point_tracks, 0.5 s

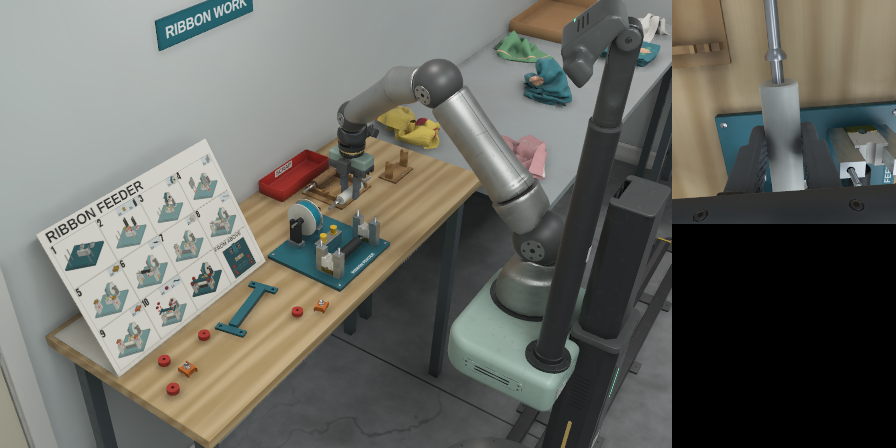R 37 -83 1956, -2 81 59, 82 35 -46, 25. Base. Camera 1174, 1 -81 -58
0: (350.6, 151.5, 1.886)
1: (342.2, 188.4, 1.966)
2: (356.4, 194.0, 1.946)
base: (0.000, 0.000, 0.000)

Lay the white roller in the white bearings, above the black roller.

0: (349.7, 170.4, 1.757)
1: (342.3, 209.7, 1.836)
2: (354.8, 214.8, 1.819)
